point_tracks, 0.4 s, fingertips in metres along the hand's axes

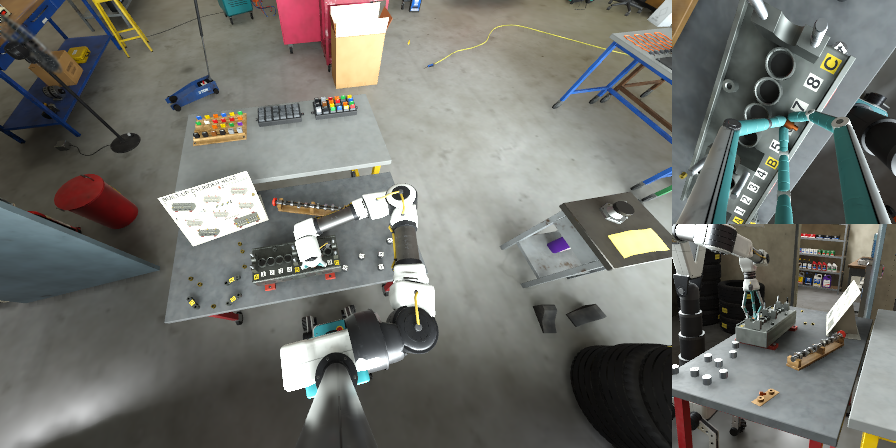R -102 180 1061, -2 31 95, 12 94 -31, 7, tips 0 -3 198, 12 7 199, -11 6 199. Base. Camera 1139, 0 -46 -89
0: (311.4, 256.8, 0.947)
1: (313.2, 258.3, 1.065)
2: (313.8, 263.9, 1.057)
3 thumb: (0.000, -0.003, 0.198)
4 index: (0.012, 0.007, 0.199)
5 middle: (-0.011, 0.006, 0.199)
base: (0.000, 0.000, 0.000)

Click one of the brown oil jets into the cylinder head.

0: (311.4, 256.9, 0.928)
1: (313.0, 257.8, 1.047)
2: (313.5, 262.1, 1.041)
3 thumb: (0.000, 0.003, 0.196)
4 index: (0.004, 0.002, 0.197)
5 middle: (-0.003, 0.001, 0.196)
